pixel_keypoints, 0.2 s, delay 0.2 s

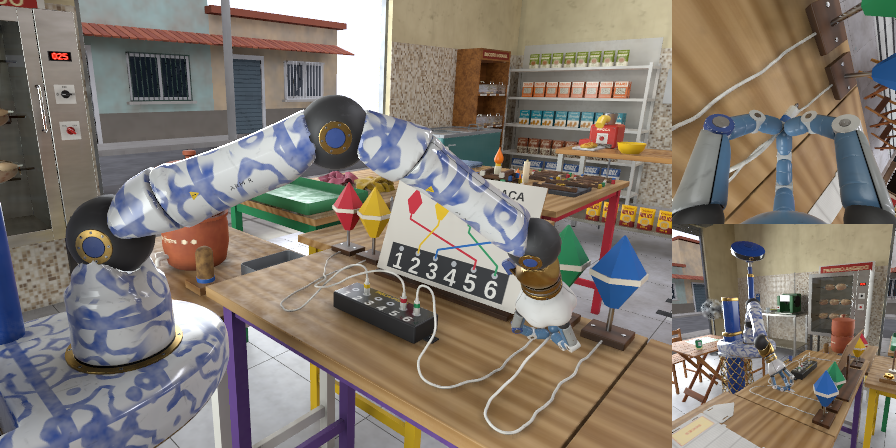R 382 197 836, 40 67 62, 91 -20 -36, 5, tips 0 -11 132, 8 5 131, -9 6 132. Base. Camera 1278, 1 -96 -27

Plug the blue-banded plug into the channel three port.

R705602497708662496720661498t500503499i499499500m502498498
